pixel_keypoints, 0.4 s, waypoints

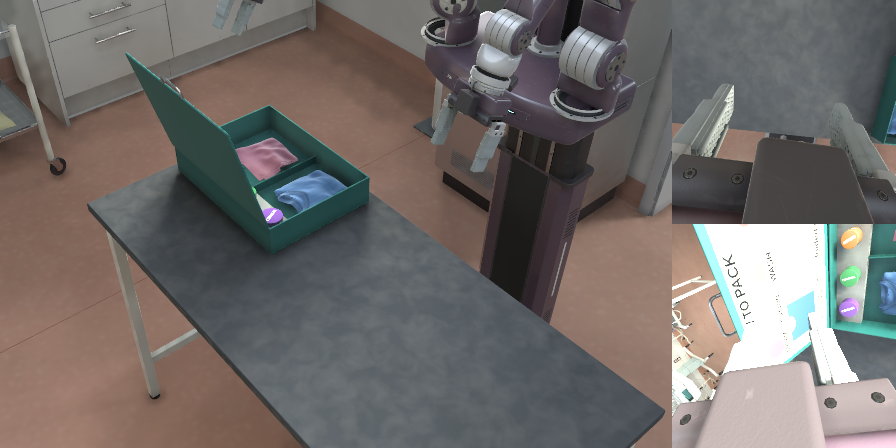R -243 -447 1786, -41 86 30, 64 5 76, 45. L 220 -131 1420, -31 84 45, -60 -53 59, 92. Base. Camera 1317, 0 -75 -66

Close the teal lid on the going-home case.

R410135502379200502401210502 L644297501598367501640411501 B498518500
